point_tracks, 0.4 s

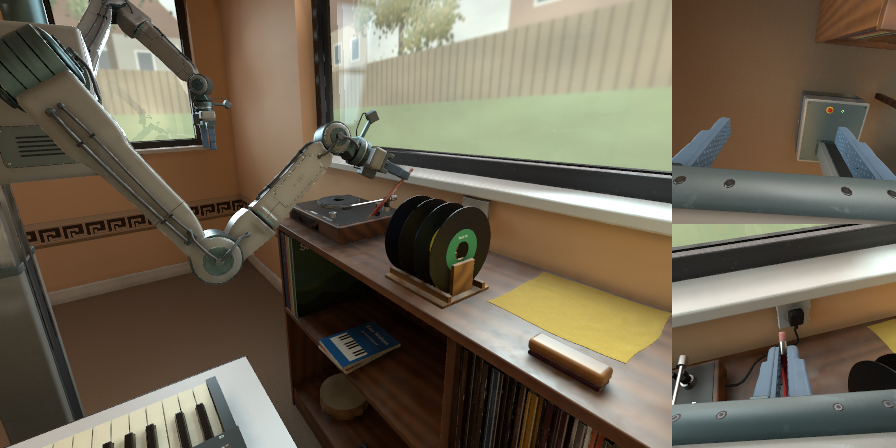R 169 -125 870, 85 33 41, 34 25 -91, 7. L -470 -290 1280, 3 95 30, 52 24 -82, 110. Camera 355, -3 -95 -30
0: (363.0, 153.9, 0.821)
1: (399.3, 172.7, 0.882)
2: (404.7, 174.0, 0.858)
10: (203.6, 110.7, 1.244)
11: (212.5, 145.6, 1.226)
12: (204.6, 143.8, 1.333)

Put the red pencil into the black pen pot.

0: (377.0, 154.3, 0.855)
1: (418.9, 154.6, 0.894)
2: (423.3, 155.5, 0.872)
10: (203.6, 110.7, 1.244)
11: (212.5, 145.7, 1.226)
12: (204.6, 143.8, 1.333)
